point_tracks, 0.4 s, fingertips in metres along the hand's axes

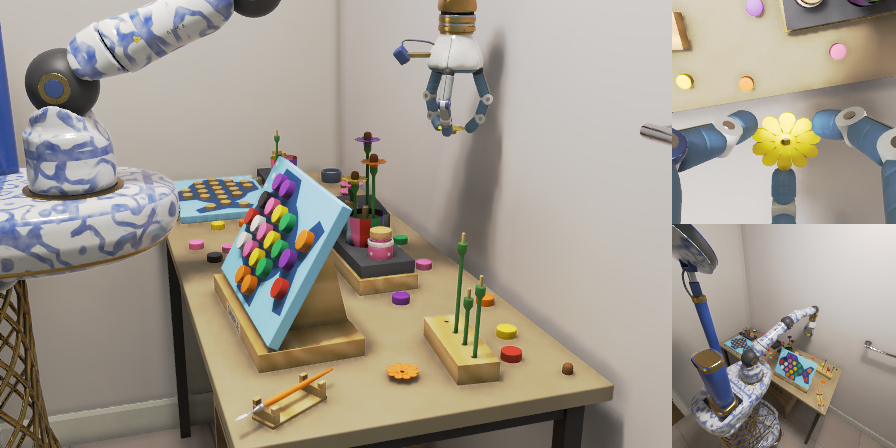R 194 -166 1319, 0 95 31, 39 -28 88, 42, tips 0 -28 147, 25 15 147, -26 15 146. Base. Camera 535, -1 -95 -30
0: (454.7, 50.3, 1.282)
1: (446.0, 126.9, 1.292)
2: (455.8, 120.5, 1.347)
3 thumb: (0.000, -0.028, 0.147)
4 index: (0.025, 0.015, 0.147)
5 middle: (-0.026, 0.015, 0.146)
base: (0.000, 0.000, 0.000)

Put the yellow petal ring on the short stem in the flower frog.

0: (454.4, 50.2, 1.283)
1: (447.1, 126.0, 1.299)
2: (454.5, 121.1, 1.341)
3 thumb: (0.000, -0.026, 0.146)
4 index: (0.022, 0.012, 0.146)
5 middle: (-0.022, 0.013, 0.146)
base: (-0.007, 0.074, 0.000)
